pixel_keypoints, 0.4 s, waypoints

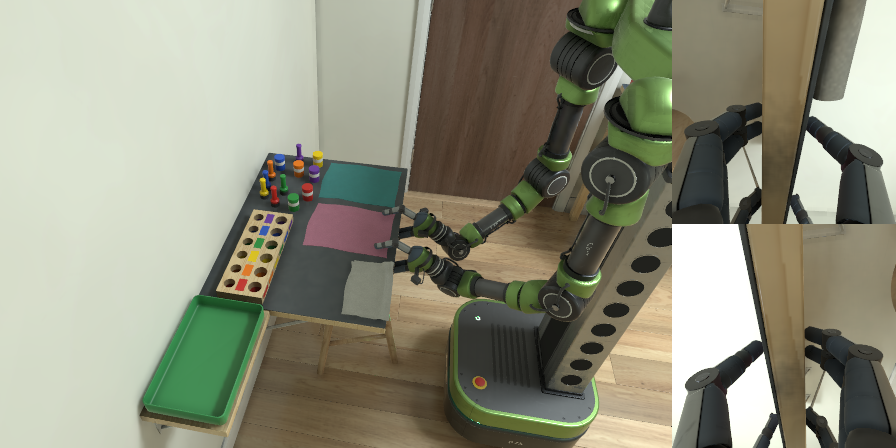R 156 -11 1543, -98 -13 14, 0 72 69, 44, tips 0 -31 145, 12 30 147, -12 30 147. L 124 87 1440, -98 -13 14, 0 -73 -69, 44, tips 0 31 145, 12 -30 146, -12 -29 146. Base. Camera 1045, 0 -72 -69

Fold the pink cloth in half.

R584505507547485505545510509t500500500i500501500m500500500 L579556508539535506537560510t500500500i500499500m500499500 B500500500
